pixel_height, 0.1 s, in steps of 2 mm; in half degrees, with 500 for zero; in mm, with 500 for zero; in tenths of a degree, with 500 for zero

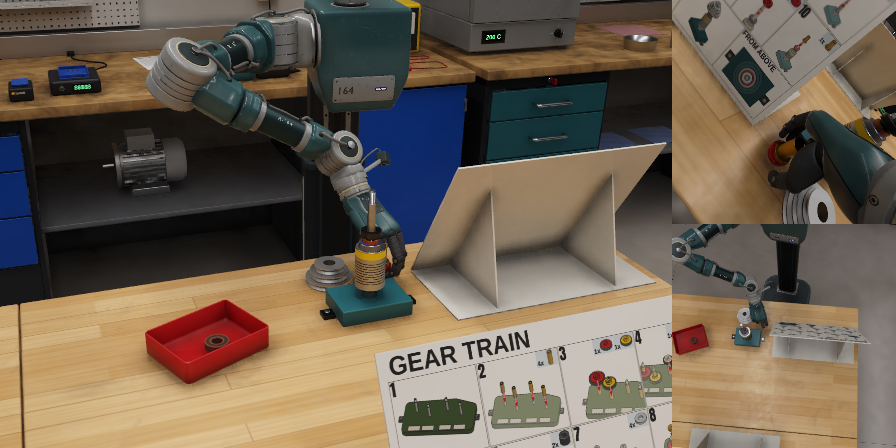R 92 696 1364, 0 100 -1, 67 -1 -75, 54, tips 14 13 124, 24 81 125, 6 81 125, -10 40 66, -22 39 60. Base. Camera 1583, 1 41 91, 100 -1 0

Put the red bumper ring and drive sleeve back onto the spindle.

R379264443500500500493t501506500i500494500m500494500r500500500l500500500 B500500500
